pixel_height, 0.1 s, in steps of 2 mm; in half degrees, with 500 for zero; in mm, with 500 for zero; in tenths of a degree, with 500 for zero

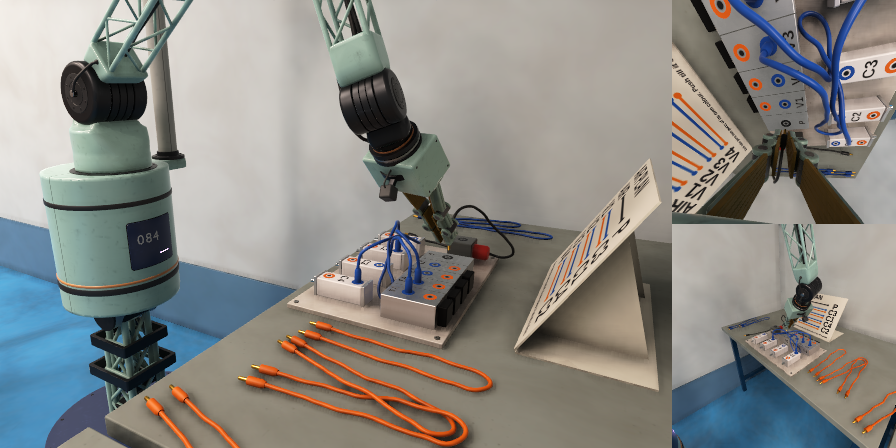R 221 292 927, 48 77 42, -67 0 75, 11. Base. Camera 1208, 0 29 96, 100 0 0

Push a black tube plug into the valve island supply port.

R442235453500500500489 B500500500
